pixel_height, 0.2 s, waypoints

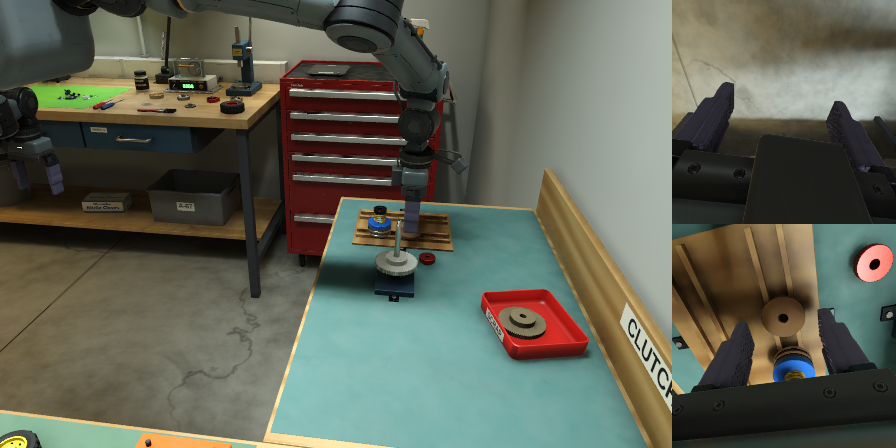R 161 472 941, 0 100 0, -16 0 -99, 64. L -734 489 1150, 0 100 0, 95 0 -30, 94. Base. Camera 522, 0 46 89, 100 0 0

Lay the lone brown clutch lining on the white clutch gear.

R410222041500501500500 L040185033 B500500500
